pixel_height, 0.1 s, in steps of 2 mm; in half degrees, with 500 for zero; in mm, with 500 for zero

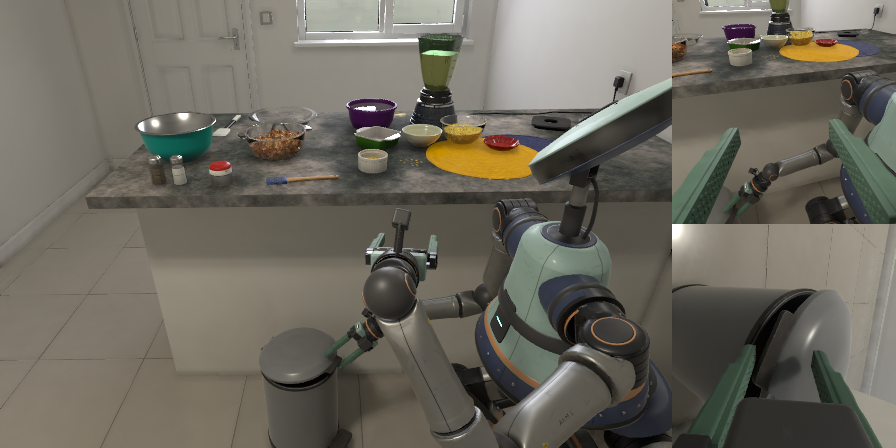R -17 1034 1029, -75 65 -13, -65 -76 2, 50. L 120 419 699, 24 22 95, 97 -8 -23, 80. Camera 1434, -1 48 88, 100 1 0

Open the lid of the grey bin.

R327344224490509500499 L406240507
